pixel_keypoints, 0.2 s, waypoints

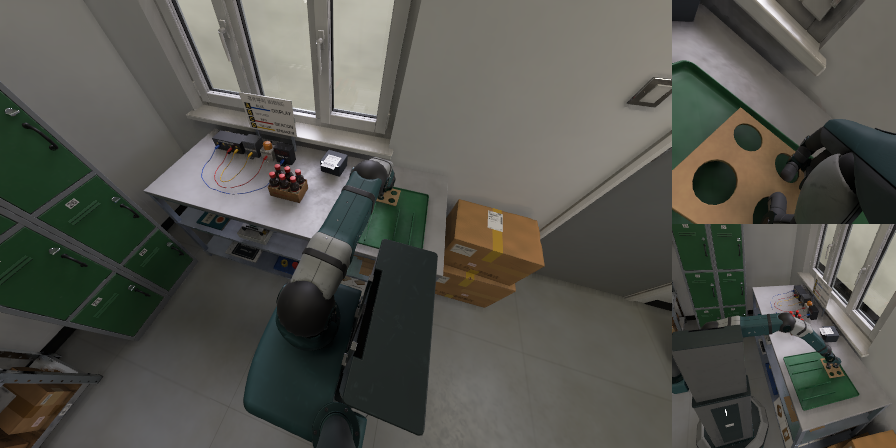R 238 -150 1145, 0 58 81, 43 -73 53, 8, tips 18 30 107, 18 62 108, 7 44 65. Base. Head -72 54. Camera 1606, 0 -58 -81

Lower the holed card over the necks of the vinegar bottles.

R549426491545454495546451488t500502499i501496498m500500500 B500500500
